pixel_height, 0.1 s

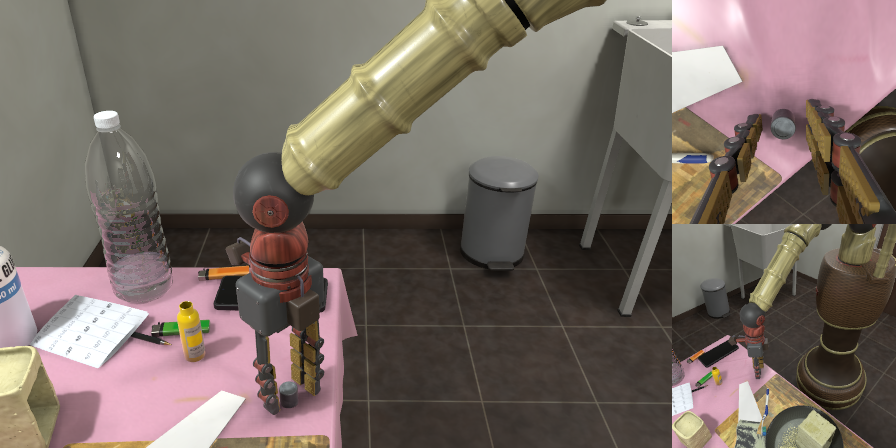R -68 567 538, 0 100 0, 71 0 71, 44. Camera 595, -1 52 85, 100 1 0

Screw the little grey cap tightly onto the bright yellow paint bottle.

R288384028500500500460
